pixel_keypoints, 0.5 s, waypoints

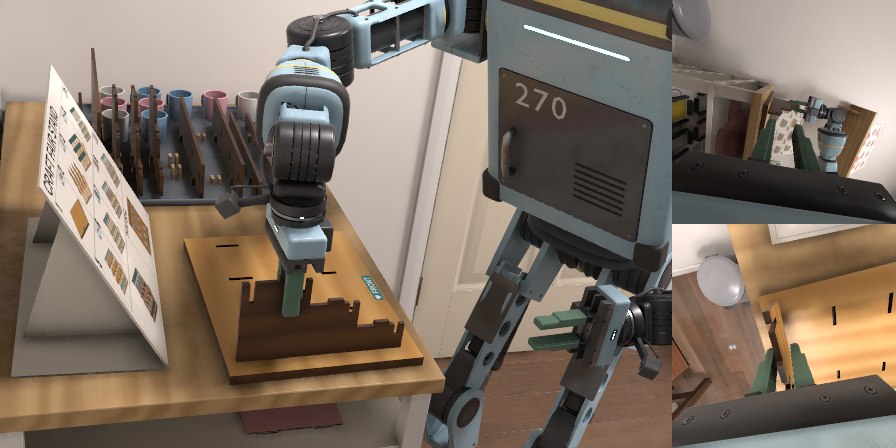R -62 98 1142, -11 88 46, -30 -47 83, 20. L 288 153 1246, -92 6 -38, 13 -88 -46, 24. Base. Camera 724, 12 -88 -46

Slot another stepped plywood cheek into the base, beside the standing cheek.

R463437481457577481449553482 L772648500
